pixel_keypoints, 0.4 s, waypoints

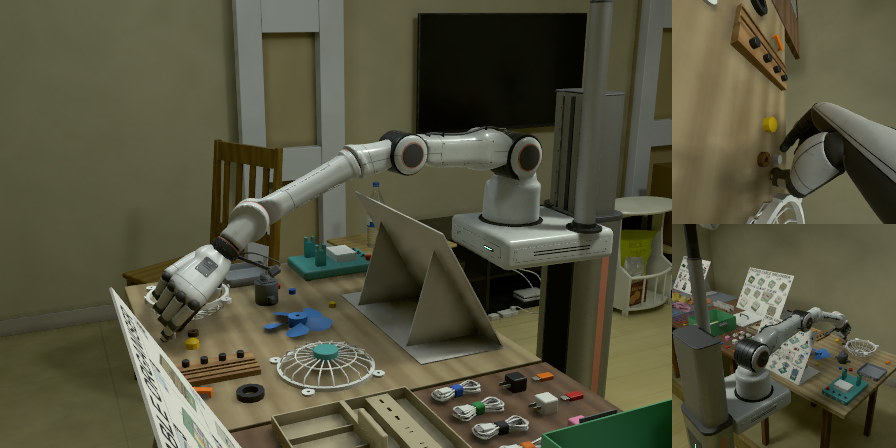R -352 229 1530, -54 75 37, -30 24 -93, 18, tips 21 39 176, 22 95 178, 9 62 105, -14 57 94, -30 55 85. Base. Camera 631, -1 -97 -26

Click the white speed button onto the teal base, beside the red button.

R364597500342653498335661502t501506501i500495500m500500500r500500500l500500500 B500500500
